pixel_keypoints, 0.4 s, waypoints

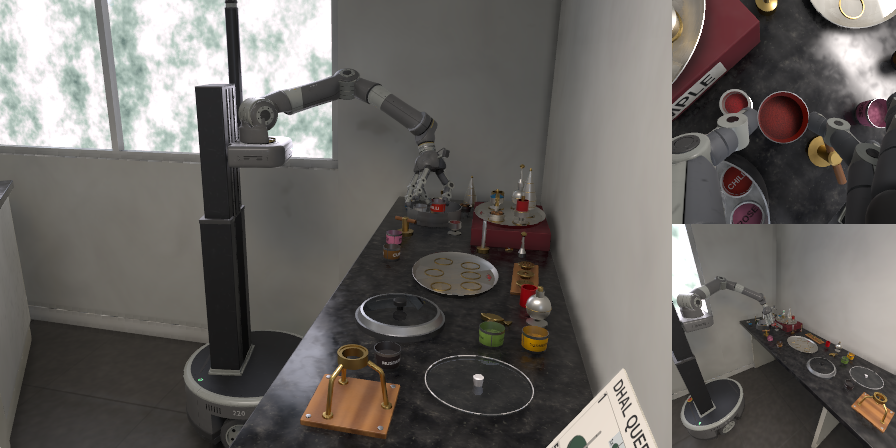R 351 -85 1933, 14 96 -23, -89 2 -45, 48, tips 0 -38 176, 30 109 170, 0 33 178, -30 102 173. Base. Camera 604, -1 -96 -29

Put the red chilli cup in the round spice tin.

R596408541604455535589453546t500506499i500494502m500492498r500497500 B500500500
